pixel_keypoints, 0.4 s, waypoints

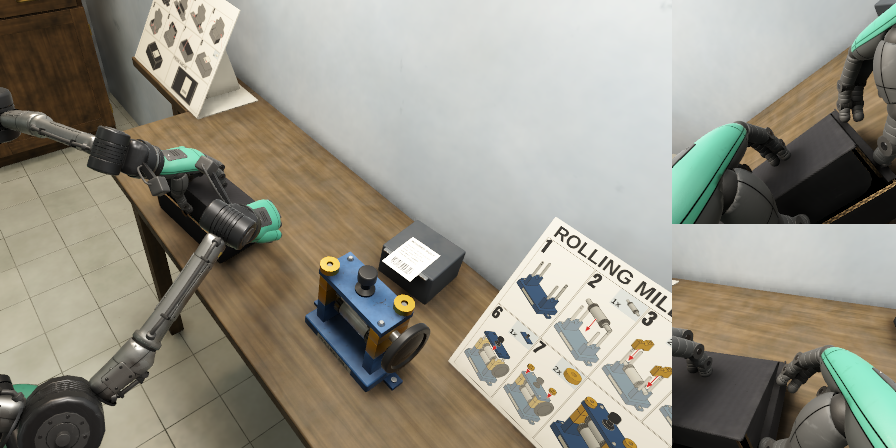R -177 3 939, -48 27 84, 77 -34 54, 56, tips 14 11 124, 24 82 126, 6 82 125, -10 40 66, -22 39 60. L -261 -55 966, 8 60 80, -71 60 -38, 60, tips 15 -10 125, 24 -84 125, 6 -86 125, -10 -41 61, -22 -40 55. Base. Camera 1559, 7 -72 -69

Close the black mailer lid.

R429477509391514508422496506t501501500i499500500r500500500l500500499 L349394501347479495384443501t500502500i500498500m500498500r500500499l500500499 B500500500
